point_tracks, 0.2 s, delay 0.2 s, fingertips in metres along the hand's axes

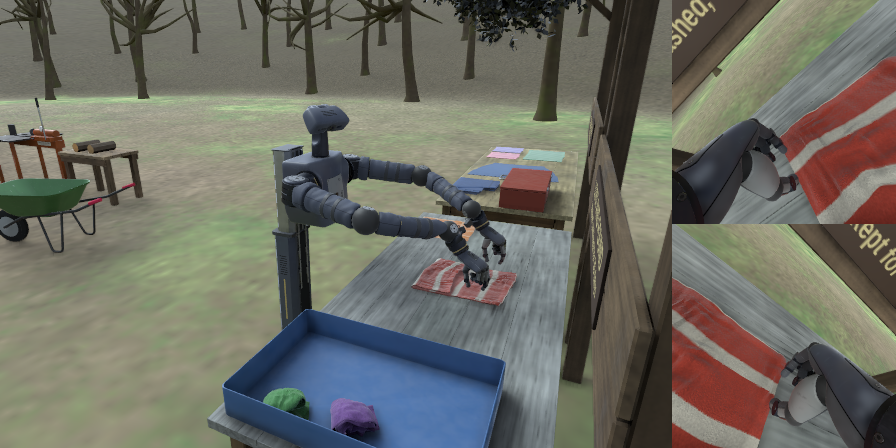R 498 220 1582, 3 94 33, 85 15 -51, 21, tips 15 22 124, 15 72 125, 7 44 75, -10 41 66, -21 39 60. L 632 145 1781, 4 94 33, -84 -15 52, 21, tips 15 -22 125, 15 -72 125, 7 -44 74, -10 -40 66, -21 -39 60. Base. Camera 1616, -2 -94 -34
0: (477.2, 253.6, 1.543)
1: (469.0, 283.4, 1.593)
2: (480.7, 285.9, 1.572)
3 thumb: (0.015, 0.022, 0.124)
4 index: (0.015, 0.072, 0.125)
5 middle: (0.007, 0.044, 0.075)
6 ring: (-0.010, 0.041, 0.066)
7 little: (-0.021, 0.039, 0.060)
10: (494.9, 231.1, 1.742)
11: (487.3, 258.1, 1.792)
12: (497.8, 260.0, 1.771)
13 thumb: (0.015, -0.022, 0.125)
14 index: (0.015, -0.072, 0.125)
15 middle: (0.007, -0.044, 0.074)
16 ring: (-0.010, -0.040, 0.066)
17 little: (-0.021, -0.039, 0.060)
base: (0.000, 0.000, 0.000)

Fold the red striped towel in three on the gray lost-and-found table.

0: (477.3, 253.7, 1.543)
1: (469.1, 283.4, 1.593)
2: (480.8, 286.0, 1.571)
3 thumb: (0.015, 0.021, 0.124)
7 little: (-0.021, 0.039, 0.059)
10: (495.0, 231.1, 1.741)
11: (487.4, 258.2, 1.792)
12: (497.9, 260.1, 1.771)
13 thumb: (0.015, -0.022, 0.124)
17 little: (-0.021, -0.039, 0.059)
base: (0.054, 0.000, 0.000)
